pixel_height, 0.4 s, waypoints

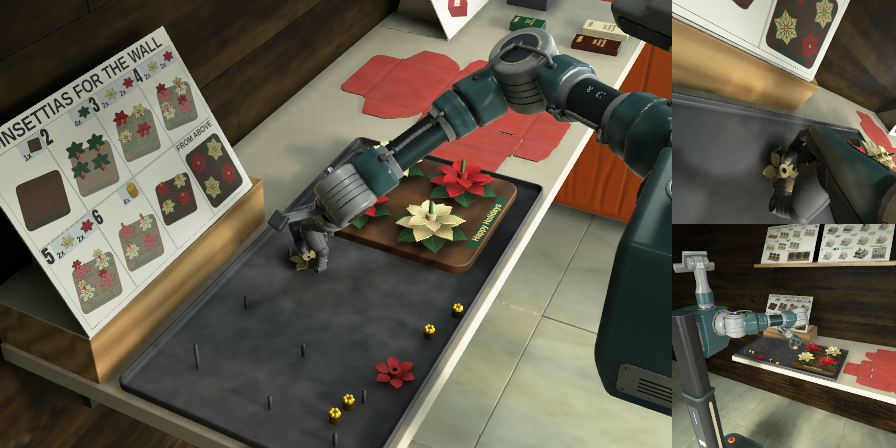R -50 947 1172, 0 100 1, -45 0 89, 14, tips 17 26 106, 17 68 108, 7 43 74, -10 40 66, -22 39 60. Base. Camera 955, 0 60 80, 100 1 0

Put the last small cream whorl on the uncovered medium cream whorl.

R308261006500500500491t500505500i500492500m500500500l500500500 B500500500
